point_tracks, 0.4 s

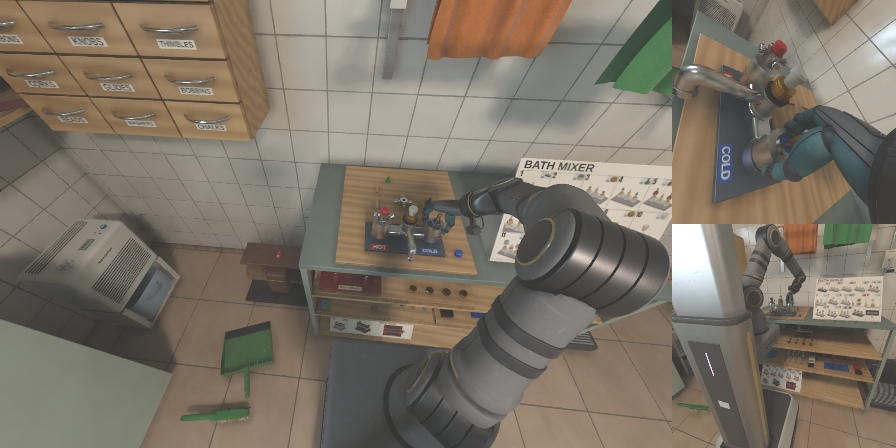R 286 4 711, 0 63 77, -67 -58 47, 45, tips 13 11 104, 17 69 105, 3 69 105. Base. Camera 1405, 0 -63 -77
0: (449.1, 194.4, 0.618)
1: (443.9, 231.1, 0.695)
2: (424.6, 218.0, 0.726)
3: (0.013, 0.011, 0.104)
4: (0.017, 0.069, 0.105)
5: (0.003, 0.069, 0.105)
base: (0.000, 0.000, 0.000)

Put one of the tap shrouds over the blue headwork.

0: (449.2, 194.4, 0.618)
1: (443.9, 231.0, 0.695)
2: (424.7, 218.0, 0.726)
3: (0.013, 0.010, 0.104)
